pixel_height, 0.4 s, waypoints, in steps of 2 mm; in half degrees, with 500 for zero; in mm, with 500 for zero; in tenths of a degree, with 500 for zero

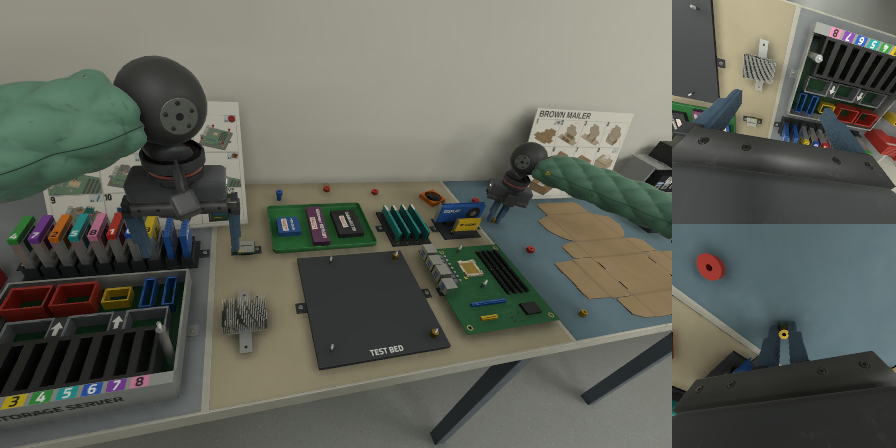R 574 564 787, 0 100 -1, 96 0 -28, 13. L -163 356 346, 1 100 0, -97 1 -24, 110. Base. Camera 1380, 9 64 77, 99 -14 0

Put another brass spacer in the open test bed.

R501197450501500500497 L191243512500500500500 B500500500
